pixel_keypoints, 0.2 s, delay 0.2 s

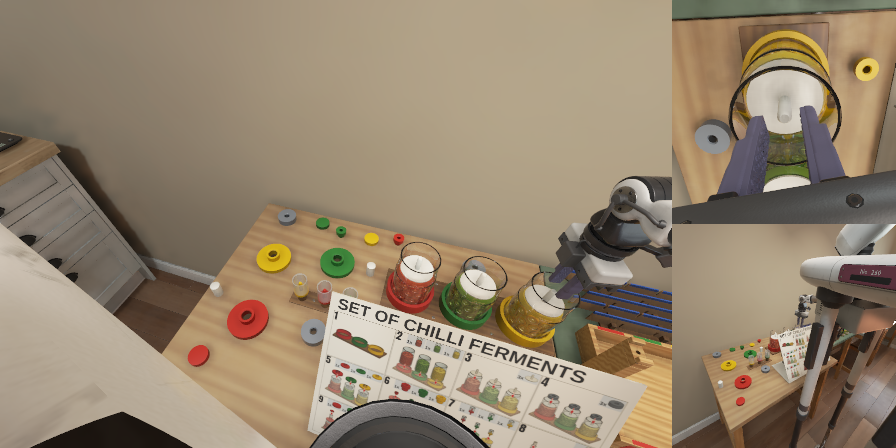R 438 120 568, 1 68 73, -13 72 -68, 26. Base. Camera 672, 0 -69 -73

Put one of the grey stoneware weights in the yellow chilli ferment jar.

R757515513710548534727603487 B500500500
